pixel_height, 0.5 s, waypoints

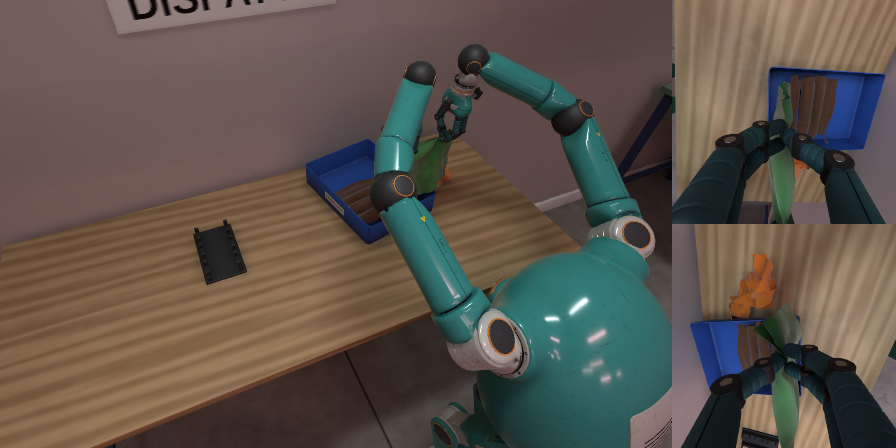R 318 671 999, -7 99 13, 55 14 -82, 0, tips 0 -8 146, 12 8 146, -12 7 147. L 173 668 899, -8 99 12, -56 -14 82, 0, tips 0 6 146, 12 -6 147, -12 -6 147. Base. Camera 977, 1 72 69, 100 -1 0

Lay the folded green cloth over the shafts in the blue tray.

R424135294501500501501t500510496i500494498m500493497 L379154296501500499500t500490495i500507497m500507497
